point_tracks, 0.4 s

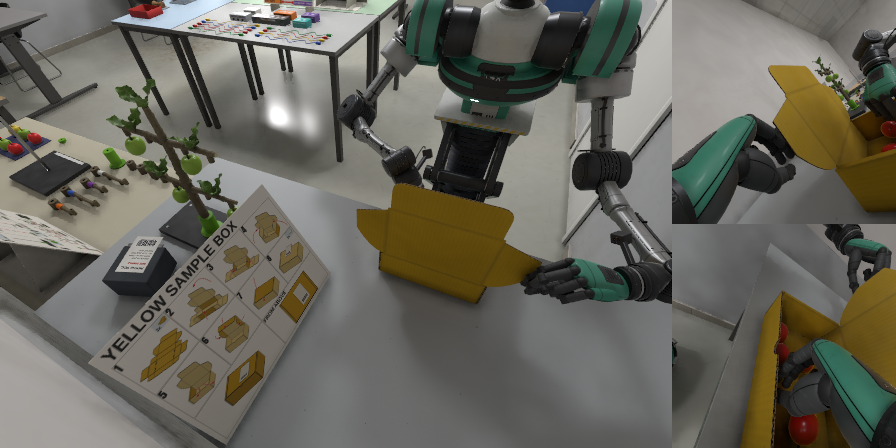R 246 22 851, 6 65 76, 72 50 -49, 5, tips 15 37 124, 24 56 126, 6 57 125, -10 40 67, -22 39 60. L 380 124 611, -72 44 53, 69 49 54, 5, tips 15 -37 124, 23 -57 125, 6 -57 125, -10 -40 66, -22 -39 60. Base. Camera 1497, -6 -66 -75
0: (434.0, 199.8, 0.760)
1: (422.3, 229.0, 0.857)
2: (430.3, 233.7, 0.845)
3: (0.015, 0.037, 0.124)
4: (0.024, 0.056, 0.126)
5: (0.006, 0.057, 0.125)
6: (-0.010, 0.040, 0.067)
7: (-0.022, 0.039, 0.060)
10: (604.3, 264.0, 0.547)
11: (533.5, 289.4, 0.618)
12: (528.9, 284.5, 0.604)
13: (0.015, -0.037, 0.124)
14: (0.023, -0.057, 0.125)
15: (0.006, -0.057, 0.125)
16: (-0.010, -0.040, 0.066)
17: (-0.022, -0.039, 0.060)
base: (0.000, 0.000, 0.000)

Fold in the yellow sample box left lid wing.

0: (431.1, 211.9, 0.793)
1: (420.1, 238.7, 0.890)
2: (427.7, 243.4, 0.878)
5: (0.006, 0.056, 0.125)
7: (-0.021, 0.039, 0.060)
10: (604.3, 264.1, 0.547)
11: (533.5, 289.4, 0.618)
12: (528.9, 284.5, 0.604)
13: (0.015, -0.036, 0.124)
14: (0.023, -0.056, 0.125)
15: (0.007, -0.056, 0.125)
17: (-0.021, -0.039, 0.060)
